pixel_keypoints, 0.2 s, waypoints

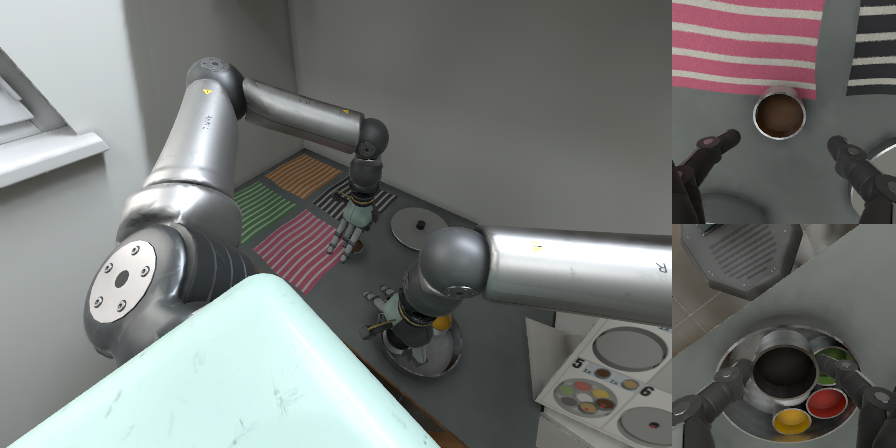R 133 239 481, 1 66 75, -39 -69 61, 53, tips 0 -36 145, 23 103 128, 0 35 146, -23 102 130. L 66 37 675, 0 67 74, 65 -56 51, 78, tips 0 49 145, 23 -103 129, 0 -47 146, -23 -102 130. Base. Head 45 48. Camera 1389, 0 -67 -74

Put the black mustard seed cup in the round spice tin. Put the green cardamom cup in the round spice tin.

R573636510567686518552645499t500514498i500500500m500479496r500504496 L524474500531502503510533497t500501500i500500500m500500500r500498498
